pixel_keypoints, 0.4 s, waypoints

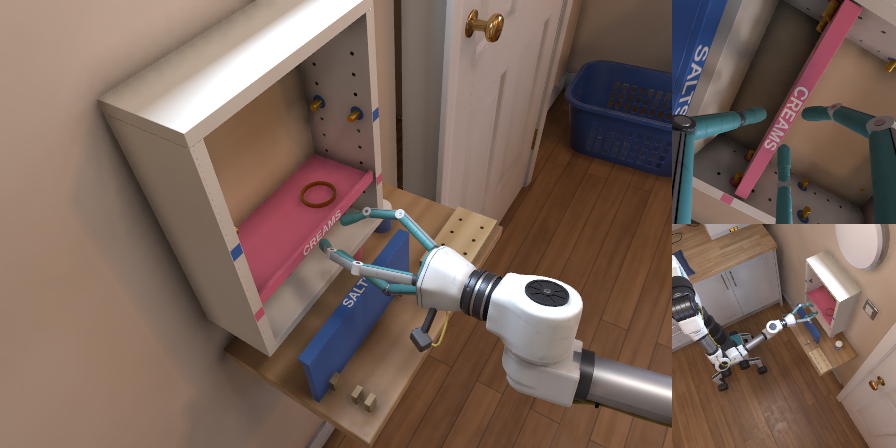R 4 24 738, -80 -29 53, -17 -74 -66, 45, tips 0 -29 200, 25 14 199, -25 14 200. Base. Camera 759, -10 -69 -72

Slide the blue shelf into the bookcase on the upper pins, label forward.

R581548460529576491506522515t500500500i500501500m499501500 B500500500
